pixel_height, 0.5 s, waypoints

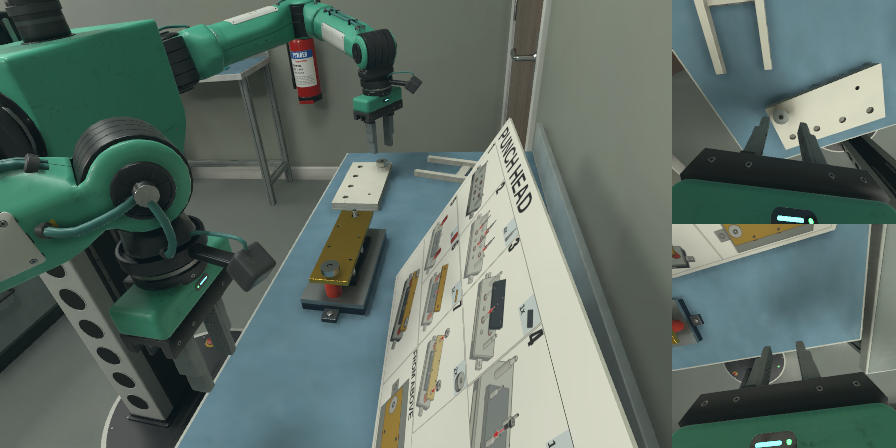R -166 321 274, -1 100 -1, -27 -1 -96, 35. L 57 376 911, 0 100 0, -74 0 -67, 42. Base. Camera 454, -7 54 84, 99 13 0

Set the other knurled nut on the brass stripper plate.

R212360133 L381146064500496500500 B500500500
